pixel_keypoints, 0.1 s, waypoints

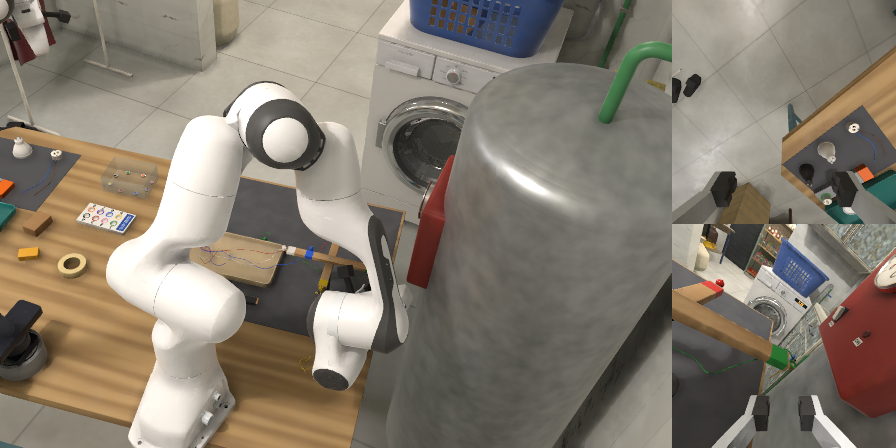R 82 138 1421, 33 -53 78, 84 -22 -50, 24. L -803 -472 1760, -3 66 75, 55 64 -54, 80. Camera 1218, 7 -69 -72

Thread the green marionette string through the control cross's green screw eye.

R520646501528595501545590501 L187176500208251500196223500
